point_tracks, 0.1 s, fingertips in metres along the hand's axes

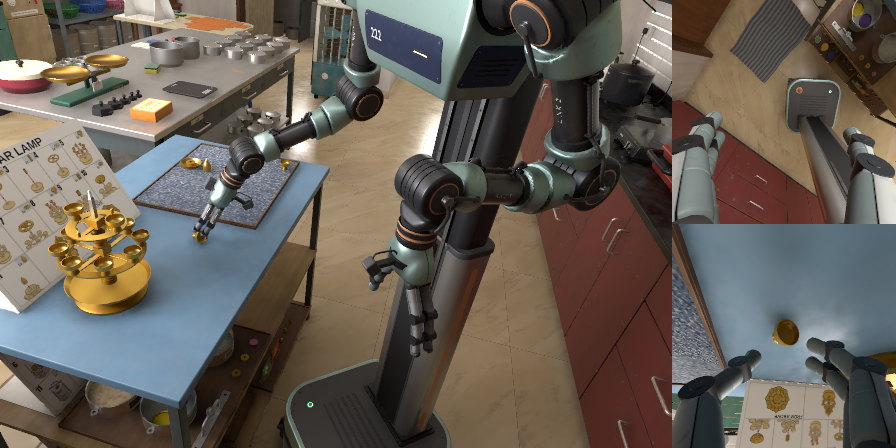R -352 -4 1186, -58 69 44, 5 57 -82, 48, tips 0 -34 145, 12 32 147, -12 31 147. L 99 144 730, -11 83 55, -43 -53 73, 126, tips 0 75 145, 12 -74 147, -12 -74 147. Base. Camera 1526, 10 -83 -55
0: (223.6, 189.0, 1.133)
1: (204.7, 214.4, 1.214)
2: (199.7, 229.0, 1.158)
3 thumb: (0.000, -0.034, 0.145)
4 index: (0.012, 0.032, 0.147)
5 middle: (-0.012, 0.031, 0.147)
10: (410.3, 252.8, 0.664)
11: (373.8, 282.9, 0.783)
12: (421.1, 344.0, 0.676)
13 thumb: (0.000, 0.075, 0.145)
14 index: (0.012, -0.074, 0.147)
15 middle: (-0.012, -0.074, 0.147)
base: (0.000, 0.000, 0.000)

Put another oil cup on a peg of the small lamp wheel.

0: (225.7, 192.7, 1.126)
1: (207.5, 214.6, 1.214)
2: (197.7, 228.5, 1.157)
3 thumb: (0.000, -0.033, 0.145)
5 middle: (-0.012, 0.032, 0.146)
10: (410.3, 252.8, 0.664)
11: (373.7, 283.0, 0.783)
12: (421.1, 344.0, 0.676)
